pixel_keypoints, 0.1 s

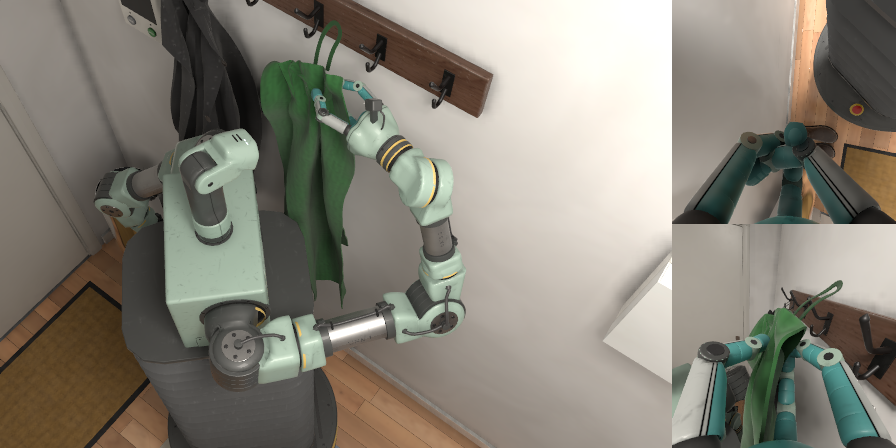R -12 -226 1200, -65 -68 34, 68 -34 65, 12, tips 0 -26 145, 6 5 145, -3 6 145. L -281 152 2068, 46 35 82, -7 93 -36, 33, tips 0 -32 99, -17 5 124, 15 19 107. Camera 2516, 2 -51 -86

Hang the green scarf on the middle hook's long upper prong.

R511341517457280512475272520t500530484i468480469m530478468 L380557500403584501405566499t500524532i517495406m490485419
